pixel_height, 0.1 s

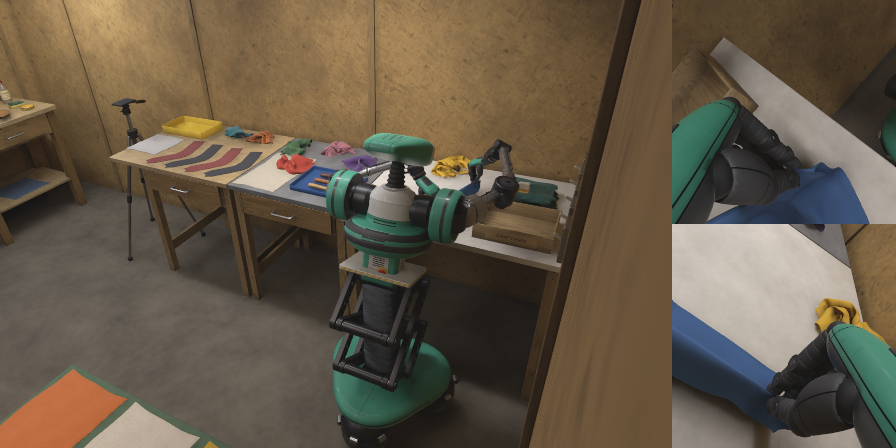R 585 1079 2053, -2 100 2, -69 -3 73, 0, tips 15 38 125, 22 49 125, 3 48 125, -13 47 121, -28 49 109. L 329 1078 1816, 1 100 -2, -68 2 73, 0, tips 14 -41 125, 21 -53 126, 4 -51 126, -13 -47 121, -28 -49 110. Base. Camera 1164, -3 53 85, 100 5 0

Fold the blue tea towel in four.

R476184067500500500500t504533484i497482491m501492496r500500500l501500500 L429213068500500500500t505465483i498521491m501510495r500500500l500500500 B500500500
